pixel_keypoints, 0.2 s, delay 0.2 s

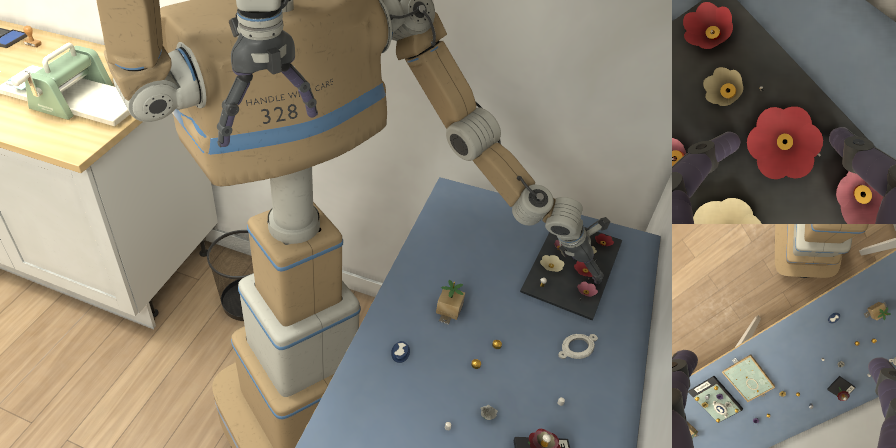R -100 -152 961, 0 73 68, 85 -35 38, 126, tips 0 -74 146, 0 74 147. L 602 103 1543, 48 50 72, 36 63 -68, 68, tips 0 43 146, 0 -42 147. Base. Camera 1148, 0 -73 -68

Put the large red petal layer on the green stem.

R427239500388370500475327500 L736527500757579502737546498t500495500i500505500 B500500500
